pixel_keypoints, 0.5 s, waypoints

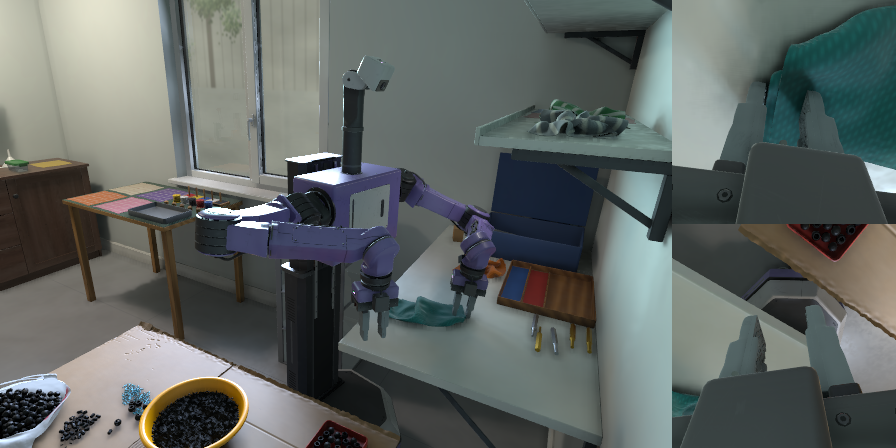R 85 247 935, -1 94 33, -96 7 -26, 33. L 372 259 1209, -11 93 35, -97 -17 15, 28. Base. Camera 651, 2 -94 -33

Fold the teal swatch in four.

R538589501547656501524661500 L633576501615626501624630504 B500500500
